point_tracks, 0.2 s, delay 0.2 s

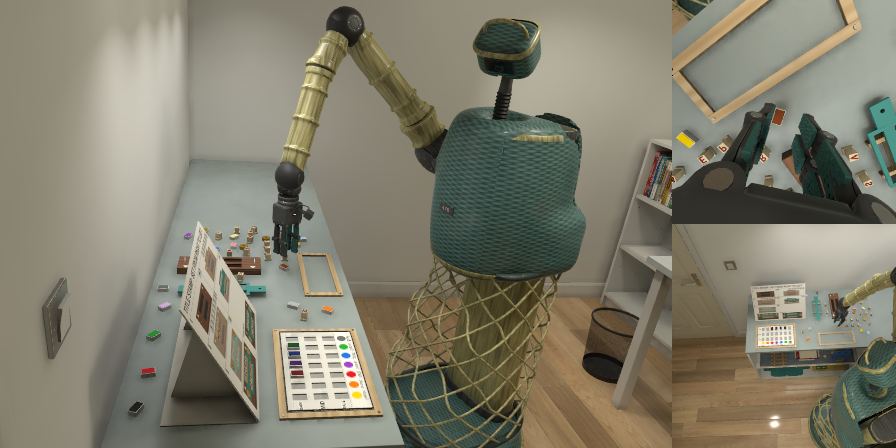R -156 72 1702, -8 93 37, -63 24 -74, 34. Base. Camera 799, 9 -92 -37
0: (286.7, 210.1, 1.658)
1: (290.8, 244.0, 1.722)
2: (278.6, 248.7, 1.682)
base: (0.000, 0.000, 0.000)

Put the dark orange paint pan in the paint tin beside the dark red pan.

0: (285.8, 215.5, 1.676)
1: (290.0, 248.8, 1.741)
2: (277.6, 253.5, 1.701)
base: (0.000, 0.000, -0.001)
